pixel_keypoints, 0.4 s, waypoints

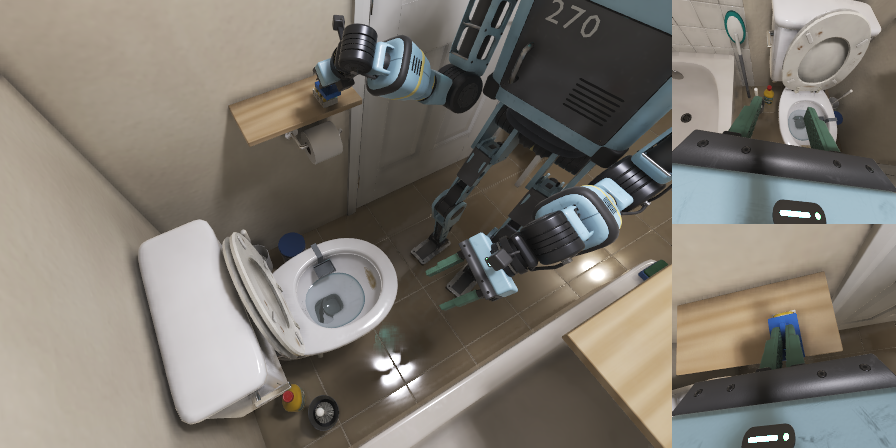R -21 -368 852, -31 -11 94, 87 -43 24, 7. L 202 125 642, -74 49 46, -25 -84 49, 60. Base. Camera 1505, -1 -50 -87

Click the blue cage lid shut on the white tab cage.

R502267532484291529491288527 L661554500
